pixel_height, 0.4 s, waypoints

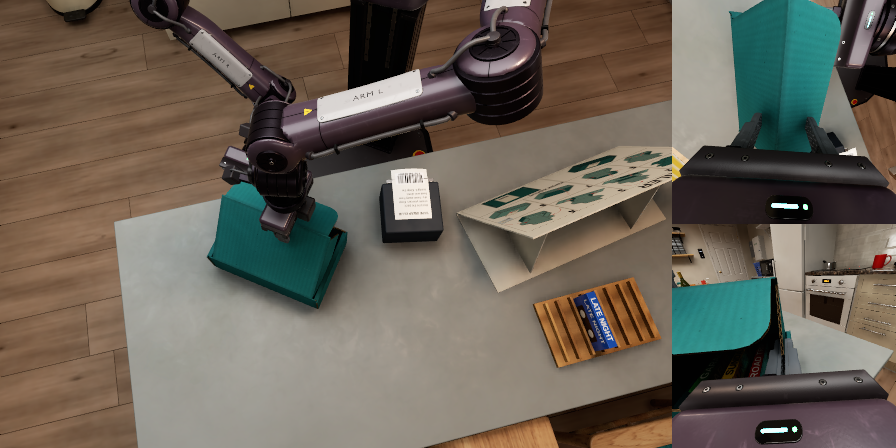R -208 967 357, -38 15 -91, -92 1 38, 2. L -80 887 312, 0 100 1, 38 -1 93, 63. Base. Camera 1075, 0 95 32, 100 0 0

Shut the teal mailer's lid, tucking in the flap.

R231210109499500500498 L290227170486500505490 B500500500
